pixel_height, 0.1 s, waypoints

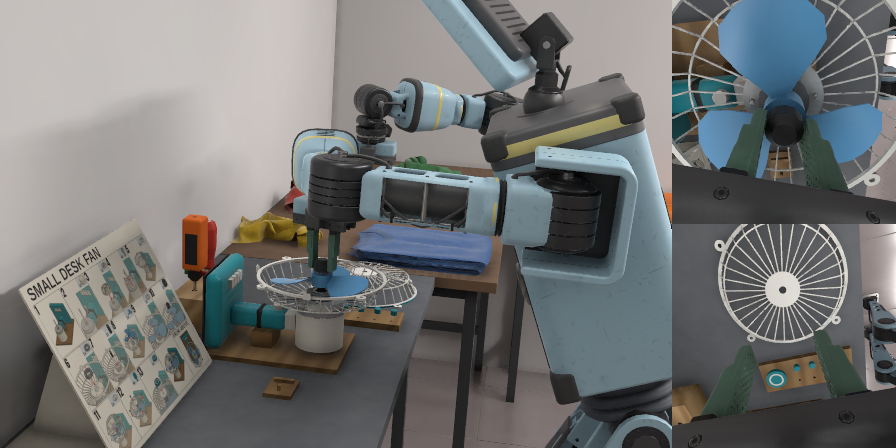R 95 502 2146, 0 100 1, 98 0 -20, 52. L 1 552 1776, 1 100 0, 87 0 -50, 31. Base. Camera 734, 1 26 97, 100 -5 0

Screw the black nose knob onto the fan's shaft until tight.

R367193232500502499500 L322261182500560501492 B500500500
